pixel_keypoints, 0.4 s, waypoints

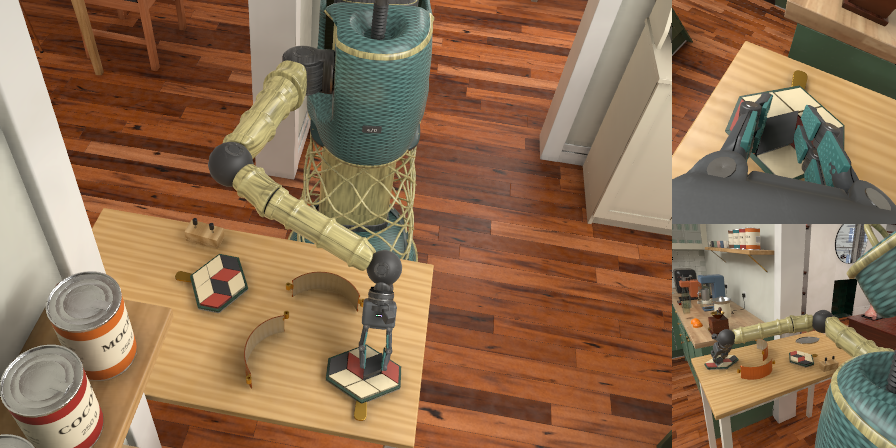R 94 336 1724, -10 99 8, -99 -11 3, 41. Camera 2456, 5 -66 -75

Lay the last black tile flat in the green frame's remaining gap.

R542633503541704503533703503
